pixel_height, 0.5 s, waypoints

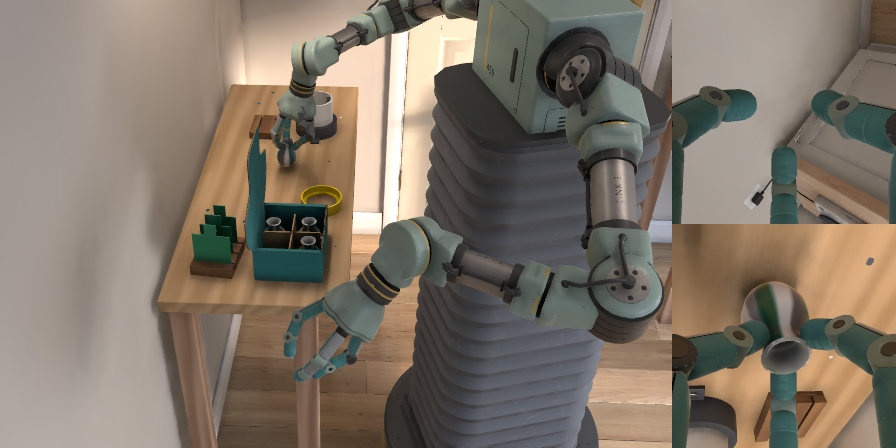R -118 964 1655, -25 96 8, -91 -26 30, 24, tips 0 -19 146, 18 10 146, -18 10 146. L -45 832 789, -64 73 -24, 69 69 22, 40, tips 0 28 146, 24 -14 146, -24 -14 146. Base. Camera 1042, 0 59 81, 100 0 0

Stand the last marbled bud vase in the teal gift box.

R294152157499485497485t500508496i489495495m510495495 L303363210500500500501t500500500i500500500m500500500 B500500500
